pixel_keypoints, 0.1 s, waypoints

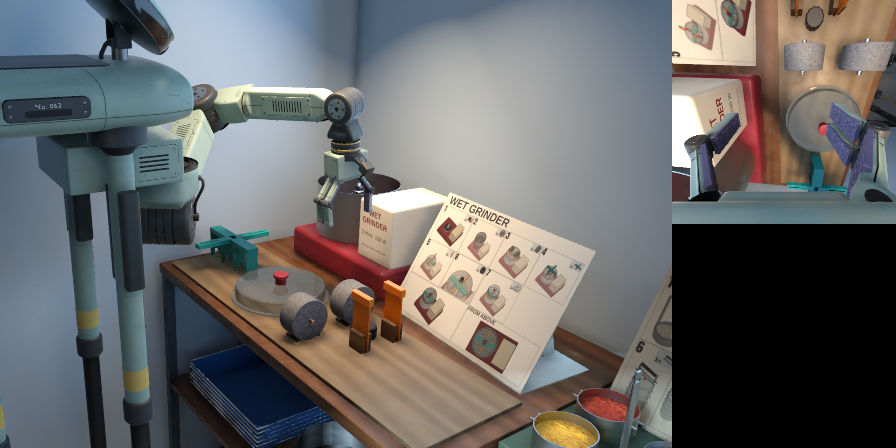R 25 -20 1564, 3 93 38, -80 24 -54, 106. Base. Camera 1479, 4 -94 -33

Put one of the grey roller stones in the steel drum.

R512457479537522480491546480 B499500500
